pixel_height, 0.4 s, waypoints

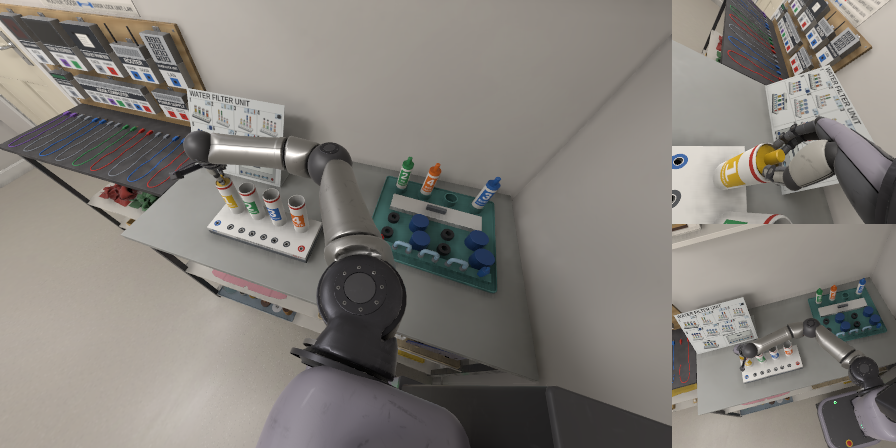R -355 480 516, -2 100 4, -44 -4 89, 24, tips 13 21 105, 21 58 106, 6 58 105, -8 35 51. Base. Head -71 54. Camera 667, 0 82 58, 100 0 0

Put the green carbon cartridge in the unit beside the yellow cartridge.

R218172204500500499501t500499500i499501500m500500500r500499504 B500500500 E501500
